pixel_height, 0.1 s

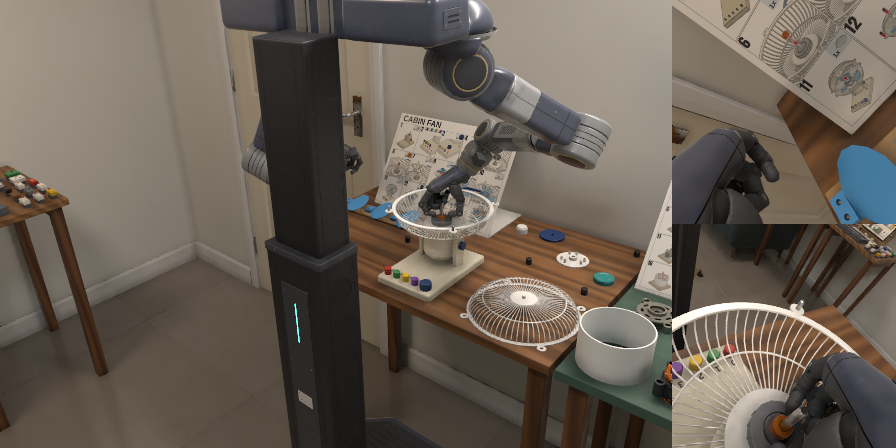R 226 673 1379, -4 99 -16, -97 0 24, 16, tips 17 25 107, 18 69 107, 6 43 74, -10 41 64, -21 38 58. L -14 715 1803, -20 96 21, -72 0 -70, 27, tips 16 -18 106, 16 -76 107, 7 -44 74, -10 -40 66, -22 -39 59. Base. Camera 811, -3 44 90, 100 6 0

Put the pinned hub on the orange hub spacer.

R441217140500500500501t500500500i500500500m500500500r500500501l500501501 L344177096500500500501t500500500i500500500m500500500r500500501l500499500 B500500500
